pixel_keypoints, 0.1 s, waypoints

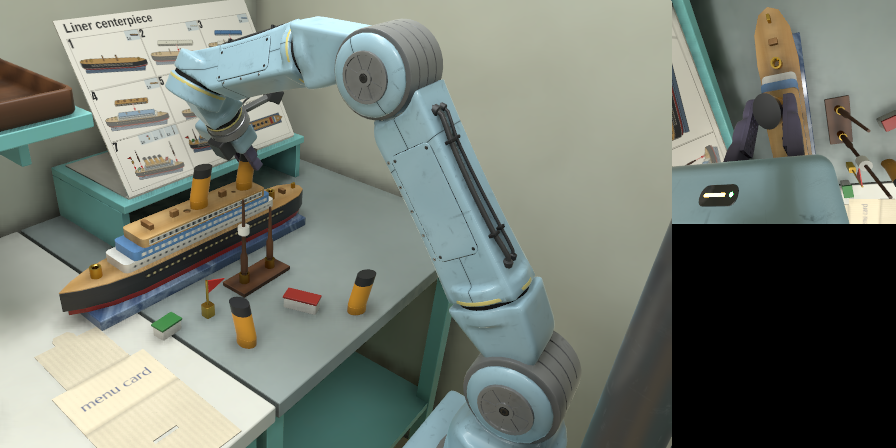R -143 -108 1010, 29 53 80, 78 36 -52, 26. Camera 571, 6 -87 -49

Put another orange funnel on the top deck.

R386336501406399502427413499
